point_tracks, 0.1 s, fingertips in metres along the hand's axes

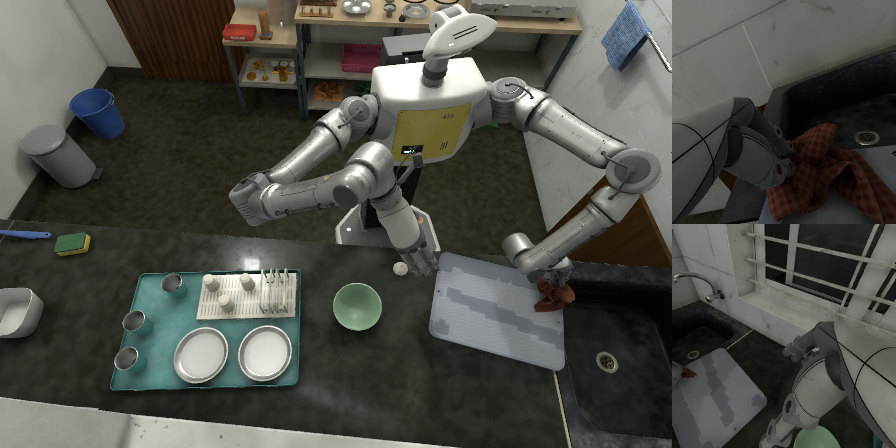R 194 42 813, 45 32 83, 21 87 -44, 104, tips 9 -10 133, 25 112 135, 7 113 135, -11 113 131. L 717 190 1178, 35 67 66, -94 29 20, 0, tips 17 -42 134, 26 -56 136, 4 -53 136, -11 -51 129. Base. Camera 1137, -1 -52 -86
0: (406.0, 225.1, 0.713)
1: (413.2, 217.9, 0.840)
2: (430.6, 267.3, 0.785)
3 thumb: (0.009, -0.010, 0.133)
4 index: (0.025, 0.112, 0.135)
5 middle: (0.007, 0.113, 0.135)
6 ring: (-0.011, 0.113, 0.131)
10: (557.6, 259.2, 1.099)
11: (552.2, 282.3, 1.180)
12: (558.7, 280.7, 1.176)
13 thumb: (0.017, -0.042, 0.134)
14 index: (0.026, -0.056, 0.136)
15 middle: (0.004, -0.053, 0.136)
16 ring: (-0.011, -0.051, 0.129)
base: (0.000, 0.000, 0.000)

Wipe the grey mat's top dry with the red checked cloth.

0: (405.3, 225.9, 0.713)
1: (412.6, 218.4, 0.840)
2: (429.9, 267.9, 0.785)
10: (536.3, 253.8, 1.112)
11: (531.5, 276.9, 1.194)
12: (538.0, 275.5, 1.190)
13 thumb: (0.021, -0.078, 0.116)
14 index: (0.019, -0.032, 0.125)
15 middle: (0.006, -0.040, 0.129)
